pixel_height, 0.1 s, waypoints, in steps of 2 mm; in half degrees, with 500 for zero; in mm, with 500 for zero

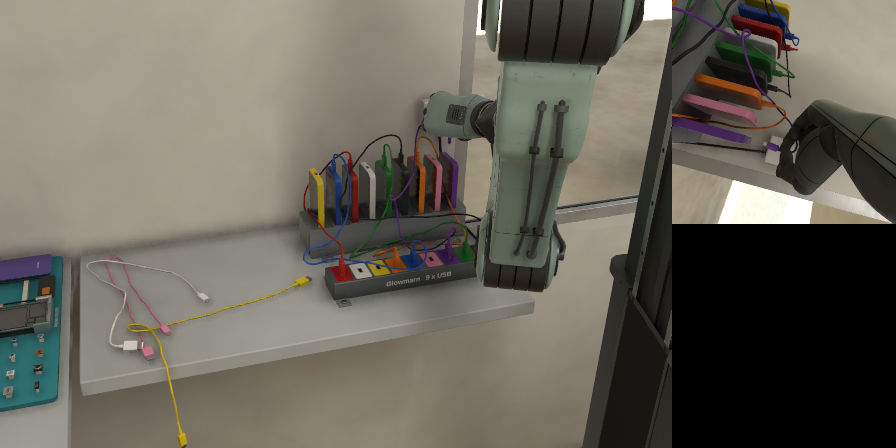R 220 545 1429, 20 38 90, -96 -12 26, 0, tips 20 50 128, 26 61 130, 8 54 75, -14 52 67. Camera 1612, 0 47 88, 100 1 0

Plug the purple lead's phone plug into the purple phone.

R449129528501500499501t505519489i504482487m500501497r500501499
